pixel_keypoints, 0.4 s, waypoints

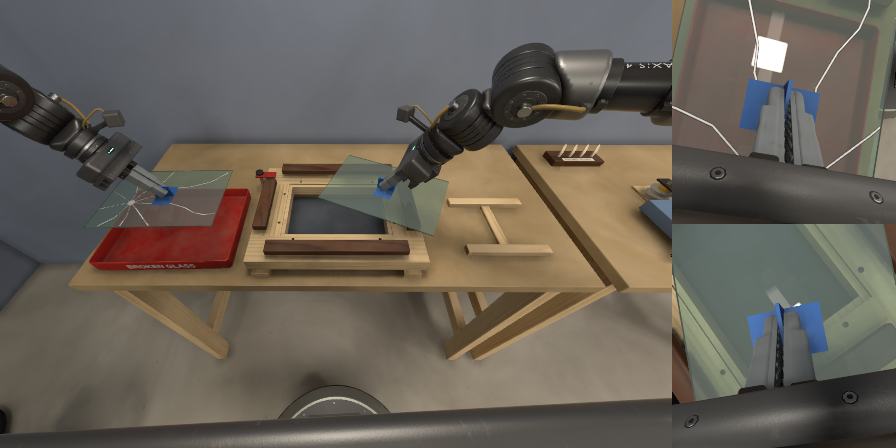R 115 -93 575, -50 35 79, 43 -69 58, 3. L -387 -76 559, 58 52 63, 2 77 -64, 3. Base. Head -2 50. Camera 519, 0 -64 -77

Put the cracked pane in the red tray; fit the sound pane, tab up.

R533378539500439504500432499 L255390496317451501321443494 B500500500 E500500
